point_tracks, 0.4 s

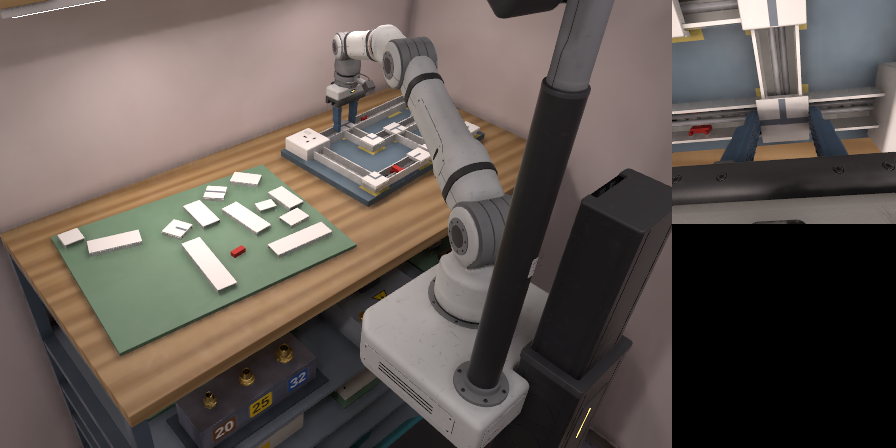R 24 -281 1698, -4 79 61, -70 41 -58, 48. Base. Camera 1744, 4 -79 -61
0: (345.6, 82.4, 1.626)
1: (352.0, 118.7, 1.718)
2: (335.0, 126.4, 1.679)
base: (0.000, 0.000, 0.000)

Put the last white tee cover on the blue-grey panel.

0: (345.6, 81.5, 1.624)
1: (353.8, 117.1, 1.721)
2: (333.1, 126.3, 1.673)
